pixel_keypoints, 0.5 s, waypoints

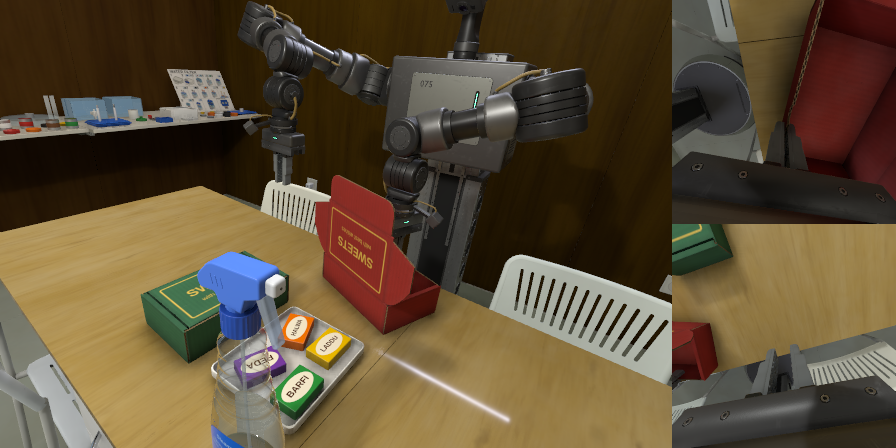R -137 -116 891, -7 91 42, -75 -33 58, 18. L 132 83 809, -7 91 42, -84 18 -52, 2. Base. Camera 457, 7 -91 -42

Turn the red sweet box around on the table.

R447361500 L549478508541550507543546508 B500500500
